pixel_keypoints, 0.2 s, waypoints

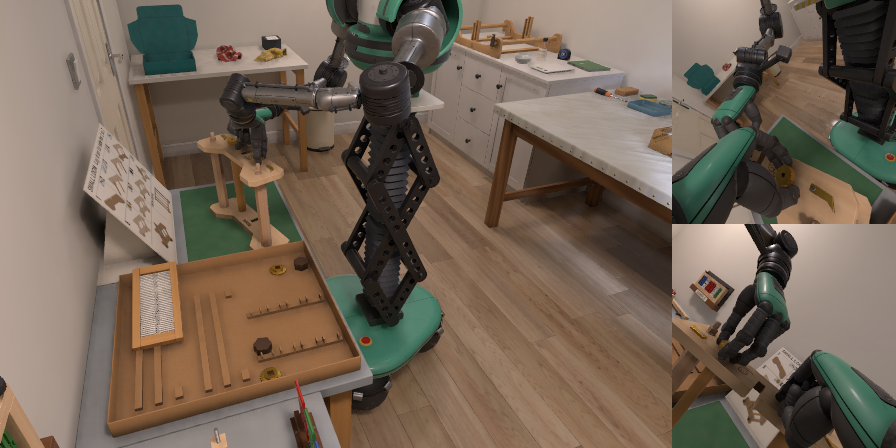R -262 -212 1276, -40 92 0, -48 -21 -85, 0, tips 21 44 80, 17 51 125, 6 44 74, -10 41 66, -22 39 59. L -196 -171 1198, 2 85 52, 0 52 -85, 26, tips 16 -26 124, 23 -66 125, 6 -68 125, -9 -41 57, -21 -42 51. Base. Camera 750, 0 -84 -54

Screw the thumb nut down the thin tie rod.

R420329504406392506401389506t500500500i500495498m500500501r500500500l500500501 L417333501427406501419395502t500501500i500495501m500500500r500500500l500500501 B500500500
